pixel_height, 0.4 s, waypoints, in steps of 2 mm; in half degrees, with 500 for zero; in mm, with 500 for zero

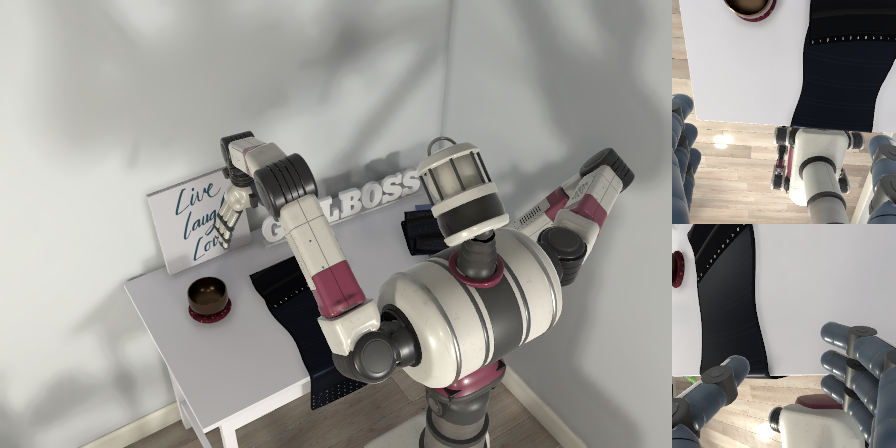R 238 1503 1423, -72 68 14, 68 64 35, 54, tips 0 -36 145, 23 36 147, 0 36 146, -23 36 147. L -230 1217 1347, 0 100 0, 85 0 52, 126, tips 0 76 145, 23 -74 147, 0 -74 147, -23 -74 147. Camera 2370, -1 67 74, 100 2 0

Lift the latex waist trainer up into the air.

R438309414520471499496t500501500i500497500m500497500r500497500 L249226576
